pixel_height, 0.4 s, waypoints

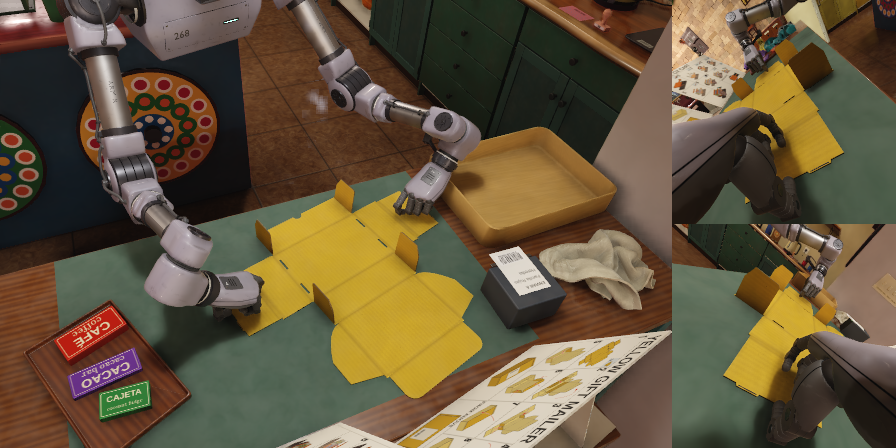R -149 887 606, 7 100 4, 84 -8 54, 26, tips 15 18 109, 23 73 110, 5 44 74, -11 40 66, -27 38 60. L 236 888 909, -5 100 -5, 72 7 69, 26, tips 15 -18 109, 23 -73 110, 5 -44 74, -11 -40 66, -27 -38 60. Base. Camera 888, 4 72 69, 100 -5 0

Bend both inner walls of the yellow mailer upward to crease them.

R231312001500500500496t501504500i500500500m500500500r500500500l500500500 L403215000500500501486t501495499i500501500m500500500r500500500l500500500 B500500500
